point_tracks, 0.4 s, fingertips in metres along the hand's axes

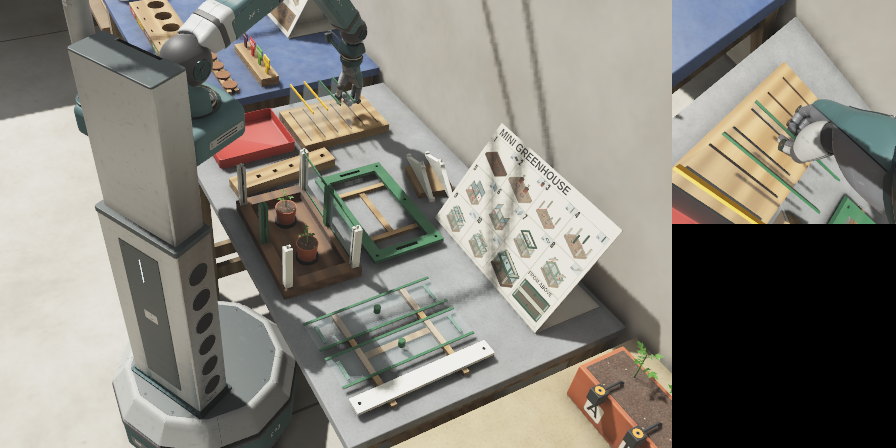R 1 -364 2082, -56 76 32, 67 20 71, 0, tips 20 59 115, 22 65 94, 5 68 99. Base. Camera 1233, 5 -73 -68
0: (358.4, 67.6, 2.044)
1: (333.1, 99.9, 2.075)
2: (337.6, 102.1, 2.090)
3 thumb: (0.020, 0.059, 0.115)
4 index: (0.022, 0.065, 0.094)
5 middle: (0.005, 0.068, 0.099)
base: (0.000, 0.000, 0.000)

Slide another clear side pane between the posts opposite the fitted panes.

0: (359.2, 62.0, 2.032)
1: (333.7, 94.6, 2.063)
2: (338.2, 96.8, 2.077)
3 thumb: (0.022, 0.071, 0.106)
4 index: (0.022, 0.064, 0.094)
5 middle: (0.005, 0.066, 0.100)
